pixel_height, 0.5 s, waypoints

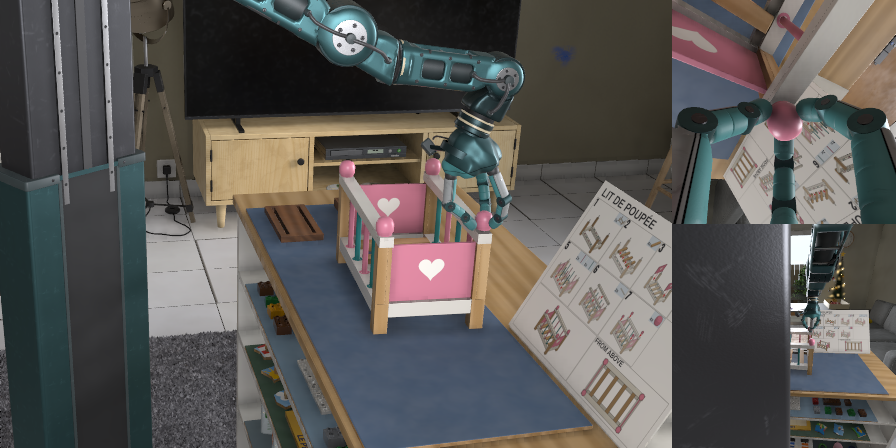R 269 585 1551, 27 96 6, 93 -28 23, 25, tips 0 -20 152, 18 10 152, -18 10 152. Base. Camera 795, 1 36 93, 100 -4 0

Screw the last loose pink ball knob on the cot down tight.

R482216210501634500485t500510496i488493494m512493494 B500500500
